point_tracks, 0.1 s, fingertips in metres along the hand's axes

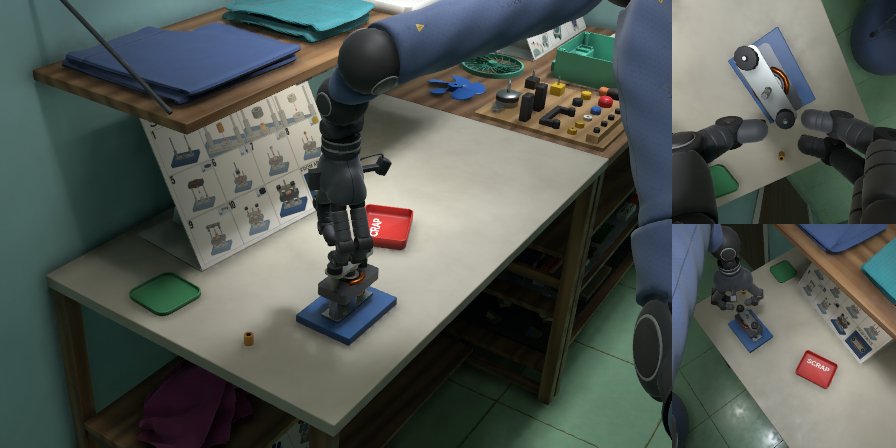R 2 44 1423, -3 86 51, 35 49 -80, 32, tips 0 -28 159, 15 26 160, -15 26 161. Base. Camera 904, 3 -86 -50
0: (338.5, 184.5, 1.362)
1: (330.6, 241.9, 1.443)
2: (341.8, 258.2, 1.402)
3 thumb: (0.000, -0.028, 0.159)
4 index: (0.015, 0.026, 0.160)
5 middle: (-0.015, 0.026, 0.161)
base: (0.000, 0.000, 0.000)

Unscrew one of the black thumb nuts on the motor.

0: (338.1, 199.4, 1.374)
1: (329.7, 255.6, 1.456)
2: (340.8, 272.1, 1.414)
4 index: (0.015, 0.026, 0.159)
